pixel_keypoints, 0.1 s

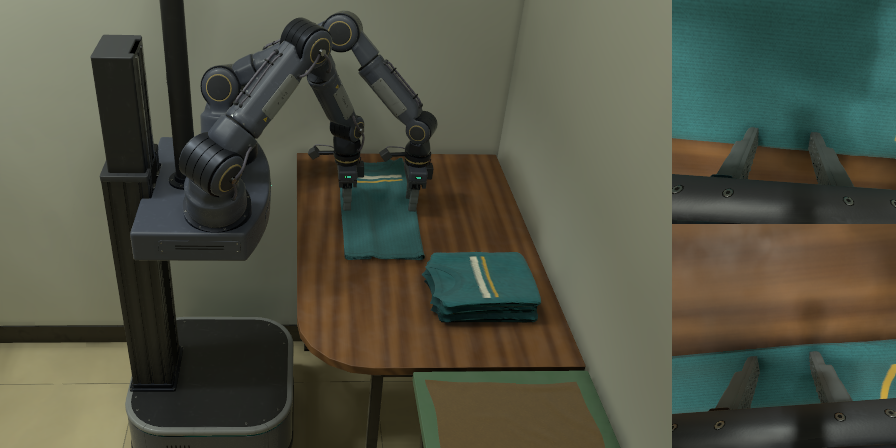R 29 -66 2102, 0 82 57, -4 -57 82, 52. L 204 -63 2110, -7 82 57, -4 -57 82, 52. Base. Camera 1163, 3 -82 -57

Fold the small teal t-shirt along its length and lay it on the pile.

R510407501 L579409501 B500500500
